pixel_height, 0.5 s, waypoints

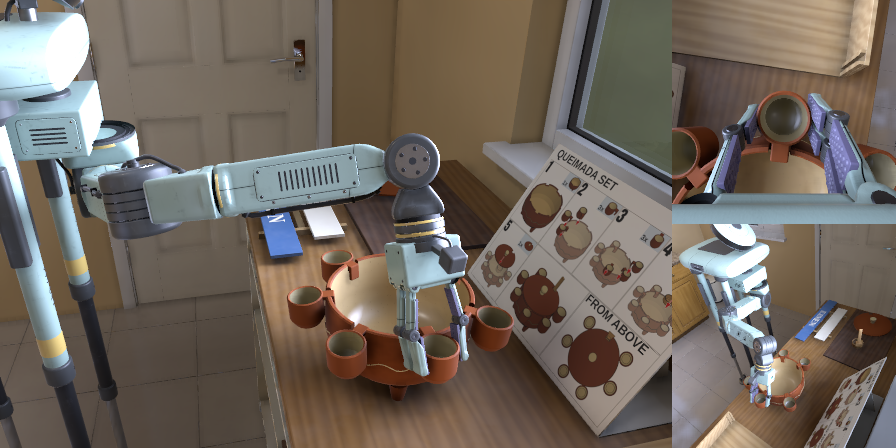R 134 493 584, 16 90 -41, -93 0 -37, 53. Base. Camera 629, 0 47 88, 100 -1 0

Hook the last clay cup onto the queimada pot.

R436356127500500500492 B500500500
